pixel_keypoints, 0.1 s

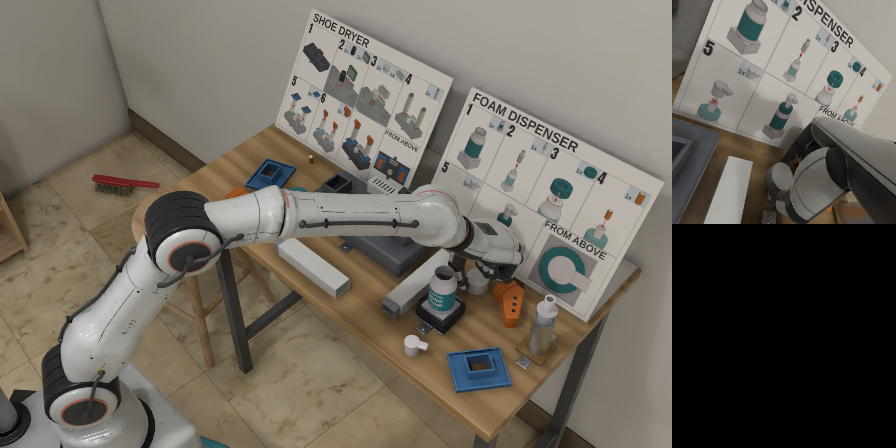R 280 106 1467, 4 69 72, 90 -33 28, 22, tips 22 37 176, 22 98 178, 9 61 92, -14 58 82, -30 58 74. Base. Camera 1966, -3 -69 -72

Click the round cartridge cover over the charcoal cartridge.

R646511494634576496646569493t501521495i503479495m500502498r499502498l500501498 B500500500
